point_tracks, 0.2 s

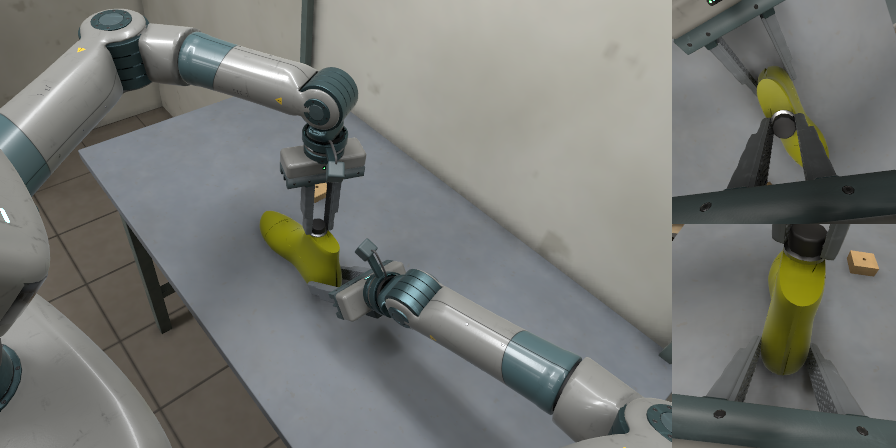R -14 107 963, -50 -1 86, 79 -40 46, 56. L -32 -1 905, -8 68 73, -94 19 -28, 28. Base. Camera 803, 8 -68 -73
0: (362.4, 287.0, 0.860)
1: (311.4, 288.5, 0.946)
2: (343.4, 270.5, 0.981)
10: (321.1, 171.8, 0.818)
11: (304.2, 225.1, 0.898)
12: (329.9, 219.9, 0.912)
base: (0.000, 0.000, 0.000)

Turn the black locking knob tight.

0: (362.2, 287.1, 0.859)
1: (313.4, 287.2, 0.948)
2: (341.2, 271.6, 0.978)
10: (321.6, 171.7, 0.818)
11: (305.8, 224.8, 0.899)
12: (328.9, 220.2, 0.911)
